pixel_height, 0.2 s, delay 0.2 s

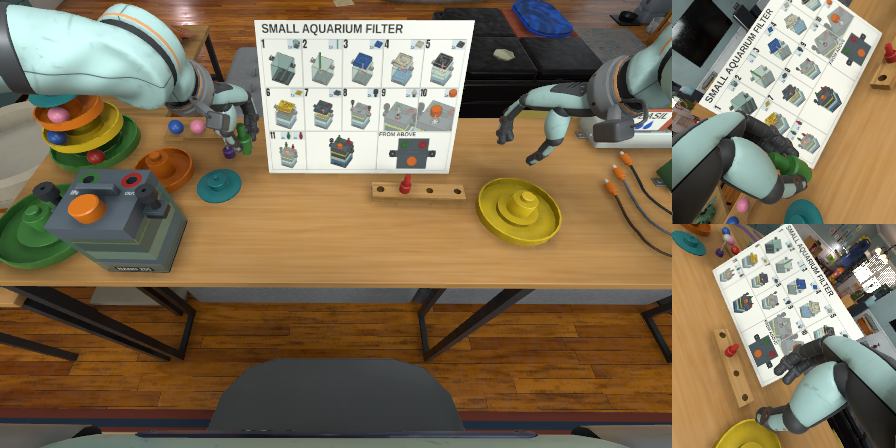R 267 313 340, 0 100 0, -45 0 89, 37, tips 13 15 104, 20 64 105, 5 64 105. L -149 342 389, 0 100 0, -37 0 -93, 16, tips 13 -23 104, 20 -52 106, 6 -53 105. Base. Head 0 54. Camera 544, 0 84 55, 100 0 0

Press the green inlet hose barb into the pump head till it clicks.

R519145231500500500499t500500500i500500500m500500500 L176140213499512500485t503479493i498512496m500509496 B500500500 E499500
